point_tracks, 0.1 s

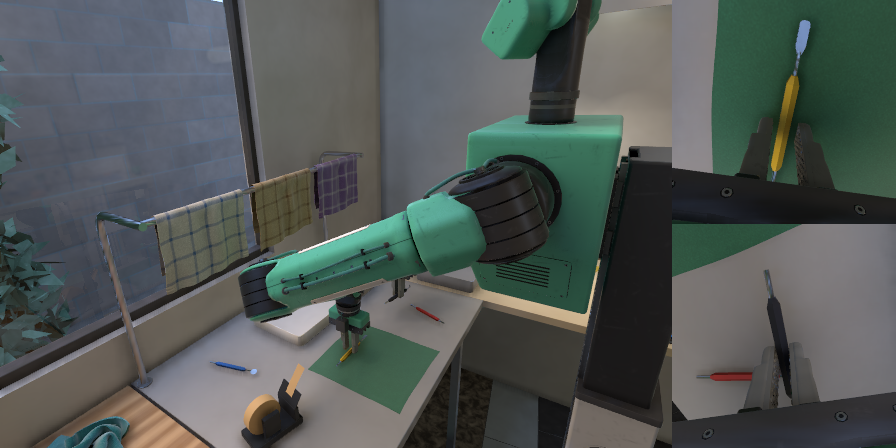R 204 224 1223, 6 94 34, -71 -20 68, 11. L 42 355 1086, 5 94 34, 81 15 -56, 21. Base. Camera 730, -5 -94 -34
0: (397.1, 258.3, 1.182)
1: (401.2, 293.1, 1.213)
2: (393.4, 290.1, 1.233)
10: (347.7, 309.8, 1.045)
11: (355.5, 347.7, 1.075)
12: (343.6, 343.0, 1.098)
base: (0.000, 0.000, 0.000)

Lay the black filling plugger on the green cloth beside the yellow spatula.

0: (396.4, 258.8, 1.179)
1: (400.2, 293.5, 1.210)
2: (393.0, 290.8, 1.229)
10: (346.1, 301.0, 1.034)
11: (354.7, 339.7, 1.063)
12: (341.5, 334.8, 1.087)
